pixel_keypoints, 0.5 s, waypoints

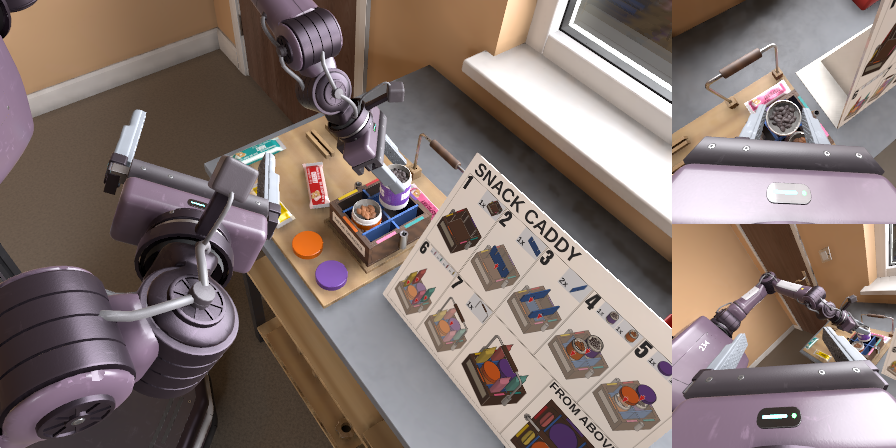R -120 -69 547, -7 -67 74, 90 27 33, 110. L 104 -85 1018, 59 55 59, -11 78 -62, 50. Base. Camera 894, 0 -62 -79

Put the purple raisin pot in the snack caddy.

R353520500295350500434417500 L520381532558465533559427527 B500500500
